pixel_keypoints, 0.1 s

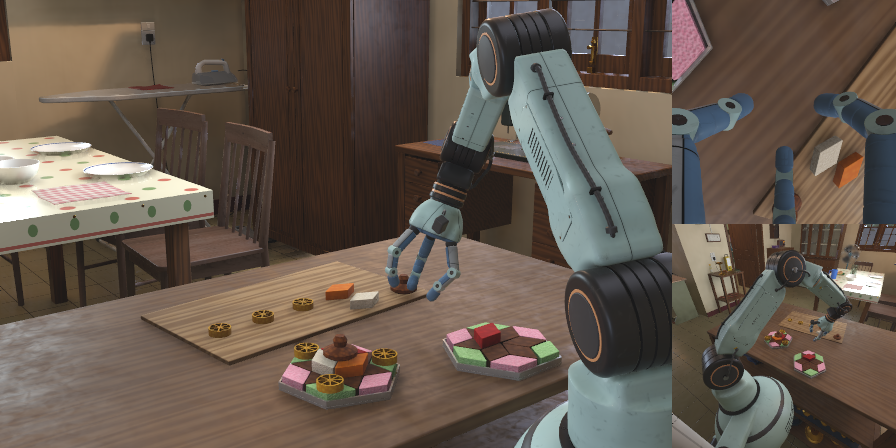R 134 104 1442, -35 93 6, -77 -33 55, 60, tips 0 -38 146, 32 19 146, -33 19 147. Base. Camera 551, -1 -97 -25

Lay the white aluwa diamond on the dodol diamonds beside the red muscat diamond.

R575487529565592532535567533t500500500i500500500m500500500
